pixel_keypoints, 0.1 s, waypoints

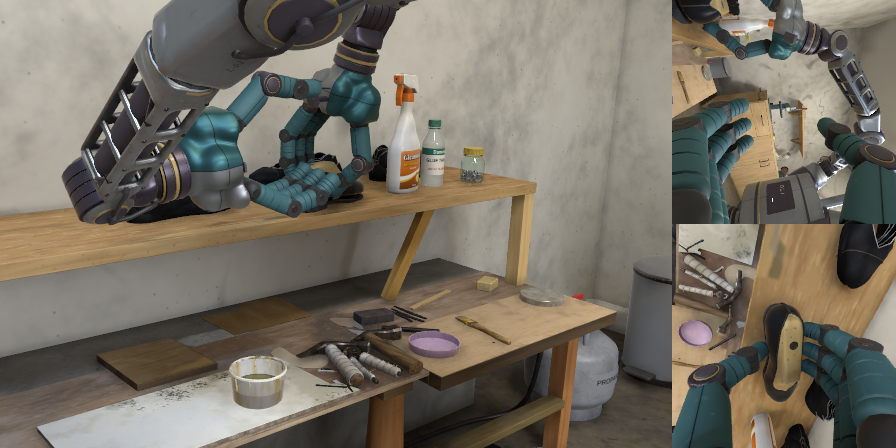R -32 -96 1480, -28 88 38, -80 -43 42, 53, tips 0 -41 232, 37 39 235, 0 41 235, -37 43 234. L -43 -141 1151, 78 -27 57, -4 -92 -39, 116, tips 0 74 232, 37 -71 234, 0 -71 235, -37 -70 234. Camera 587, 3 -97 -23

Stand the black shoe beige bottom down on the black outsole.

R501355501495445504473427499t500527491i500484496m500486497r500488497 L409389500471301500474429501t500500501i500500500m500499500r500500500
